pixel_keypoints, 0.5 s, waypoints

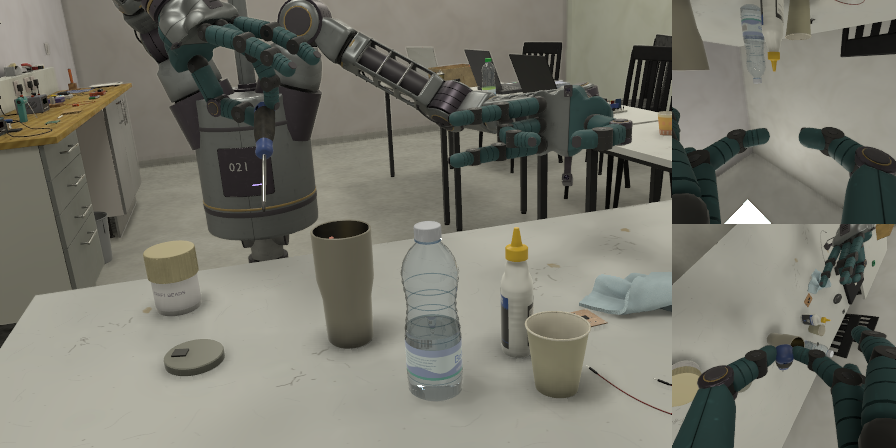R -133 -209 1139, 66 75 -2, 55 -50 -67, 21, tips 0 -25 231, 37 124 232, 0 24 233, -37 124 232. L 348 -131 1031, -44 32 -84, 89 6 -44, 45, tips 0 38 208, 37 -164 206, 0 -35 211, -37 -161 209. Camera 511, -9 -95 -31

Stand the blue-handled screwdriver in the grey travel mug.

R390197418441278416442268416t500522491m500467486r500501499 L726354500736376501697376499t500500500i500501500m500500500r500497497
